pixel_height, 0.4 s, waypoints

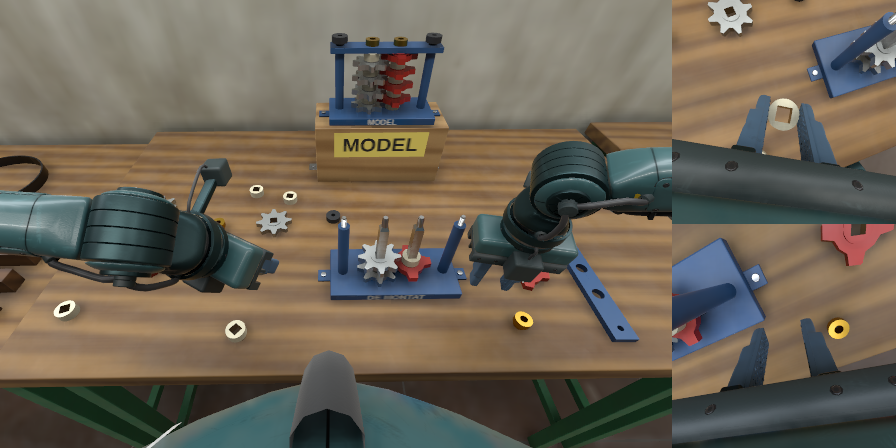R 235 408 280, 2 99 12, 98 0 -19, 34. L -109 366 283, 27 82 50, 88 0 -48, 29. Base. Camera 480, 0 72 70, 100 0 0

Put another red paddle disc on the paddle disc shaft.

R537276046492512501500 L350224165500453500471 B500500500
